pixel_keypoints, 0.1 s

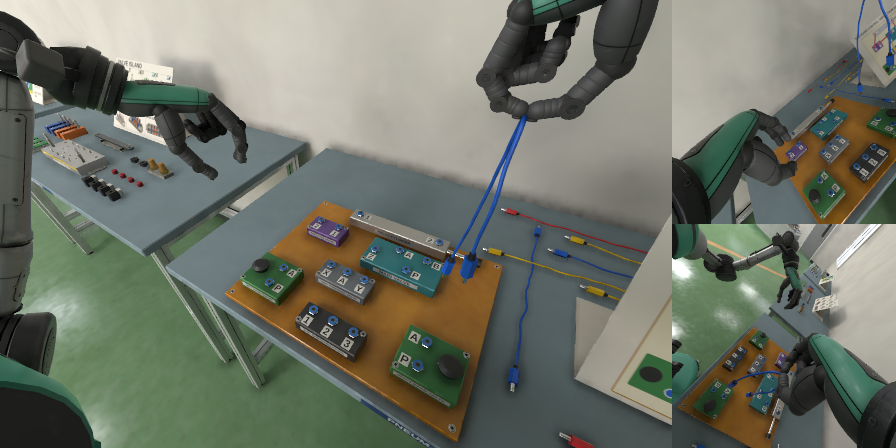R 163 -92 255, -2 74 68, -88 -33 33, 0, tips 18 39 107, 19 52 108, 6 45 63, -10 43 56, -22 42 51. L -164 -91 420, 32 70 63, -75 60 -28, 31, tips 15 -24 124, 24 -70 125, 7 -70 125, -10 -40 66, -21 -39 60. Base. Head 18 36. Camera 1335, -3 -75 -66

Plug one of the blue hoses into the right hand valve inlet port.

R768105517t501508495i501494496m500500500r500500500l501500500 L369294528399432516431405514t500501500i500500500m500500500r500500500l500500499 B500500500
